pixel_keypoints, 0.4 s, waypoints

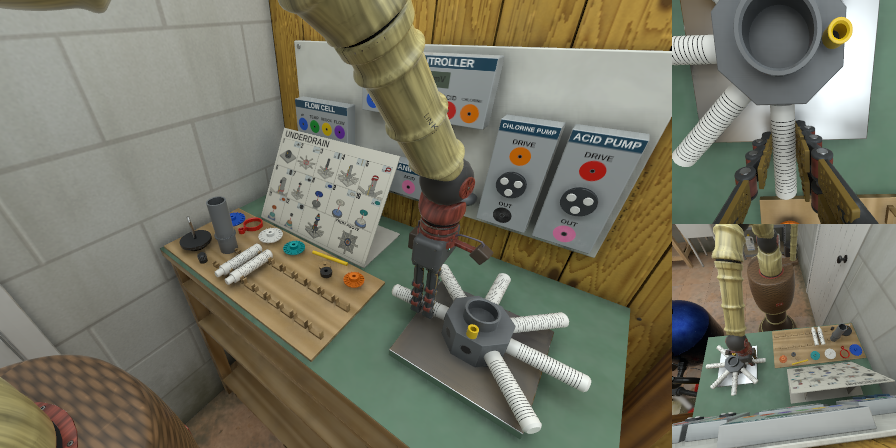R 188 159 659, 5 83 56, -62 46 -63, 26. Base. Camera 571, -3 -83 -56

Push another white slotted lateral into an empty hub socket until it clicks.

R598546494596606489588623497 B500500500
